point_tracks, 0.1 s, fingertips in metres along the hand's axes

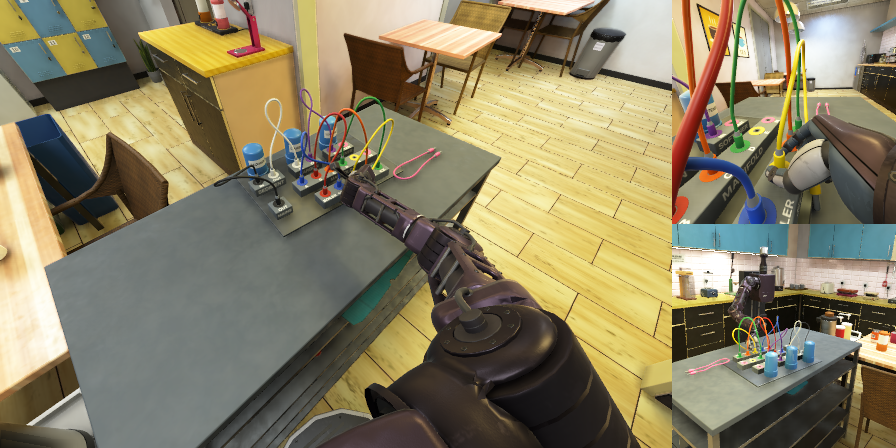R 52 -148 830, -36 -4 93, 78 -56 28, 8, tips 17 26 104, 13 57 106, 6 37 55, -8 36 48, -19 34 44. Base. Head -36 49. Camera 583, 0 -66 -75
0: (370.7, 169.9, 0.718)
1: (348.3, 177.6, 0.826)
2: (355.3, 173.0, 0.833)
3 thumb: (0.017, 0.026, 0.104)
4 index: (0.013, 0.057, 0.106)
5 middle: (0.006, 0.037, 0.055)
6 ring: (-0.008, 0.036, 0.048)
7 little: (-0.019, 0.034, 0.044)
base: (0.000, 0.000, 0.000)
head: (-0.621, 0.851)

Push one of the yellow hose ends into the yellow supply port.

0: (372.6, 165.1, 0.714)
1: (348.5, 175.5, 0.819)
2: (356.0, 171.0, 0.829)
3 thumb: (0.014, 0.024, 0.104)
4 index: (0.013, 0.056, 0.105)
5 middle: (0.006, 0.037, 0.060)
6 ring: (-0.008, 0.034, 0.054)
7 little: (-0.018, 0.032, 0.048)
